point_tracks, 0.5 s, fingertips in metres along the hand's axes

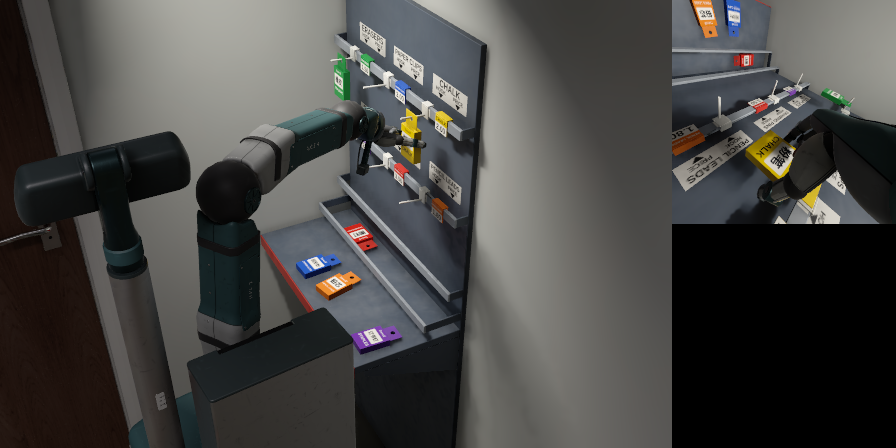R 154 -175 1708, 88 16 44, -39 -26 88, 48, tips 15 4 124, 15 89 126, 6 44 73. Base. Camera 1287, -3 -82 -57
0: (358.7, 127.9, 1.655)
1: (416.1, 142.6, 1.678)
2: (400.9, 137.2, 1.737)
3 thumb: (0.015, 0.004, 0.124)
4 index: (0.015, 0.089, 0.126)
5 middle: (0.006, 0.044, 0.073)
base: (0.000, 0.000, 0.000)

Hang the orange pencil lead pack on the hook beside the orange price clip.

0: (347.9, 131.7, 1.645)
1: (405.4, 145.6, 1.672)
2: (390.1, 140.4, 1.730)
3 thumb: (0.015, 0.003, 0.124)
4 index: (0.016, 0.089, 0.126)
5 middle: (0.006, 0.044, 0.074)
